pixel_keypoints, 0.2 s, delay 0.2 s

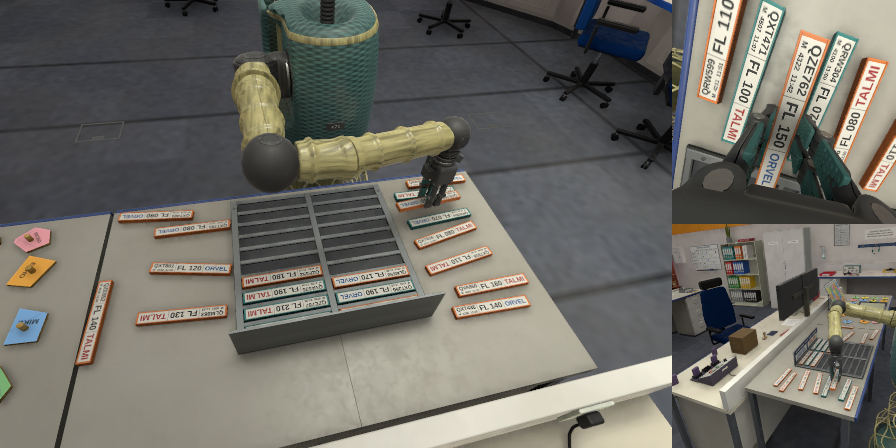R 286 -82 1065, -5 64 77, 31 74 -60, 29. Base. Camera 817, 5 -64 -77

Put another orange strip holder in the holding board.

R584435438571473442577488445 B500500500
